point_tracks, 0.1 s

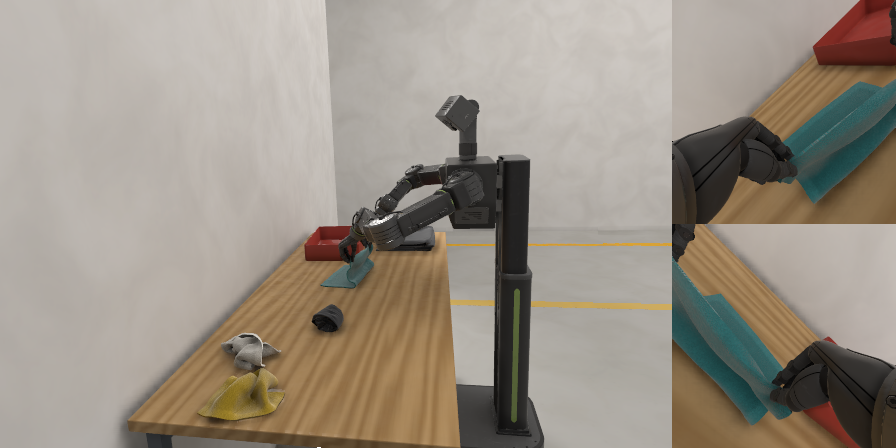R 136 93 2118, 7 97 22, -98 3 20, 0, tips 13 31 105, 19 44 106, 3 42 106, -11 39 102, -24 40 92. L 57 137 1911, 14 94 32, 90 2 -44, 0, tips 13 -33 106, 19 -45 106, 4 -43 107, -10 -39 102, -23 -40 92. Base. Camera 676, -6 -97 -22
0: (364.8, 217.5, 2.092)
1: (368.7, 244.5, 2.116)
2: (364.1, 244.6, 2.120)
3: (0.013, 0.031, 0.105)
4: (0.019, 0.044, 0.106)
5: (0.003, 0.042, 0.106)
6: (-0.011, 0.039, 0.102)
7: (-0.024, 0.040, 0.092)
10: (345.3, 229.5, 1.872)
11: (351.8, 258.2, 1.907)
12: (347.1, 258.0, 1.915)
13: (0.013, -0.033, 0.106)
14: (0.019, -0.045, 0.106)
15: (0.004, -0.043, 0.107)
16: (-0.010, -0.039, 0.102)
17: (-0.023, -0.040, 0.092)
base: (0.000, 0.000, 0.000)

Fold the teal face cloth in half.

0: (371.2, 217.2, 2.085)
1: (373.2, 244.4, 2.112)
2: (368.5, 244.2, 2.115)
3: (0.015, 0.048, 0.098)
4: (0.017, 0.034, 0.102)
5: (0.003, 0.038, 0.103)
10: (352.7, 228.8, 1.862)
11: (357.1, 257.7, 1.901)
12: (352.4, 257.1, 1.909)
13: (0.015, -0.053, 0.098)
14: (0.017, -0.034, 0.102)
15: (0.004, -0.036, 0.104)
